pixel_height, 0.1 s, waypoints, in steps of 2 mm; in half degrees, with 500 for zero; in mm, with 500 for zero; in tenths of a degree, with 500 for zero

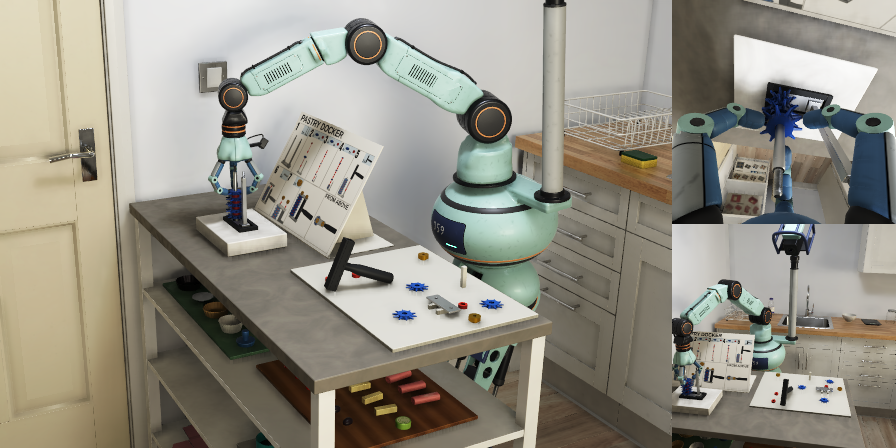R -247 739 2322, 0 100 0, 17 0 -99, 48, tips 0 -32 132, 28 16 133, -27 16 133. Base. Camera 1717, 0 33 94, 100 -1 0

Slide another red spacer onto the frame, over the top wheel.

R234181503500500500501t500500500i500500500m500500500 B500500500
